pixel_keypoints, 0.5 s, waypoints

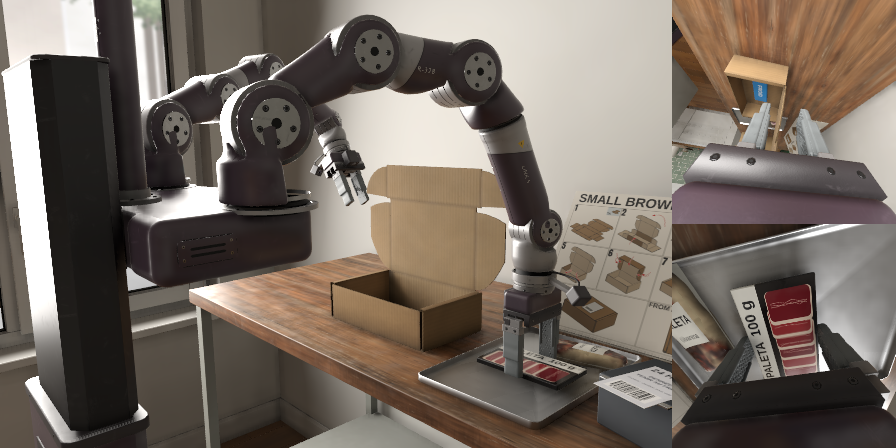R 324 226 943, 3 99 16, -78 12 -62, 90. L 50 -62 1414, 33 90 -30, 79 -9 61, 38. Base. Camera 411, -3 -99 -16

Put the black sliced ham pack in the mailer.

R672513524688607521652627527 L503399500 B500500500
